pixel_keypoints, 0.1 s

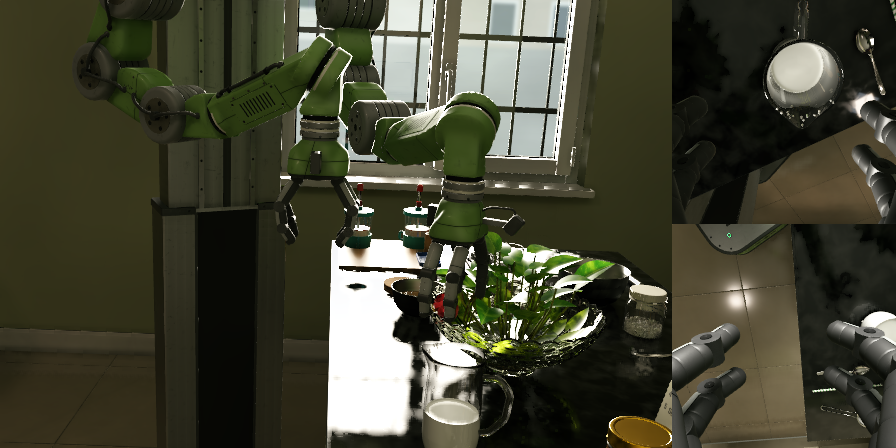R -30 15 1133, -4 97 24, 100 6 -7, 60, tips 18 -38 147, 18 38 147, -18 38 147, -18 -38 147. L 173 109 1070, -4 97 23, -51 18 -84, 107, tips 18 61 147, 18 -62 147, -18 -61 147, -18 62 147. Base. Camera 1354, 4 -97 -24

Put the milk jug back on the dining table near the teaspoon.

R482399500455511500504515500t500500500i500500500m500500500r500500500 L622482501597619500631584503t500501500i500501500m500500500r500500500 B500500500
